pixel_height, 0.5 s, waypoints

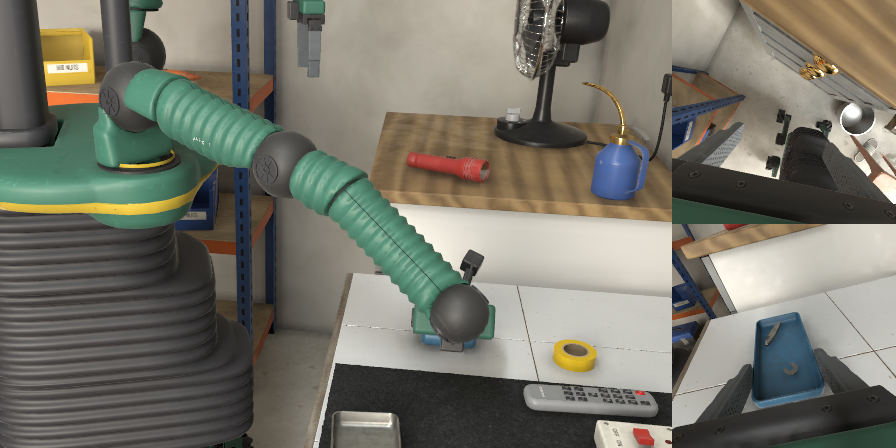R 194 583 1053, 11 52 84, 99 0 -13, 84. L -52 299 1673, 0 100 0, 22 0 -98, 110. Base. Camera 606, 1 37 93, 100 -3 0

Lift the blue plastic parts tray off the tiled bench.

R447284103498505497490 L307065307500500500500 B500500500
